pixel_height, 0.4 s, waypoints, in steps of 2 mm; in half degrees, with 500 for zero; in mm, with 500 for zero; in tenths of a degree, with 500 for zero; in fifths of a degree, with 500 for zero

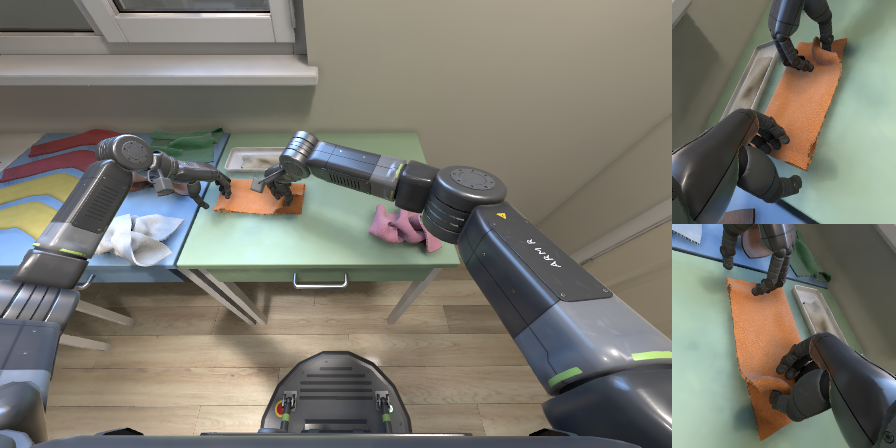R -149 507 446, 2 100 -2, -70 3 71, 25, tips 15 27 124, 21 66 125, 4 67 125, -13 68 122, -28 69 109. L -336 502 438, -3 100 -3, -71 -4 -70, 45, tips 15 -17 125, 21 -77 126, 4 -78 126, -13 -78 122, -27 -80 110. Base. Head 0 48. Camera 1291, 0 82 58, 100 0 0

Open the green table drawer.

R283198392500500500511t500495500i500506500m500505500r500505500l500505500 L215198394500500500501t500500500i500500500m500500500r500500500l500500500 B500500500 E501500
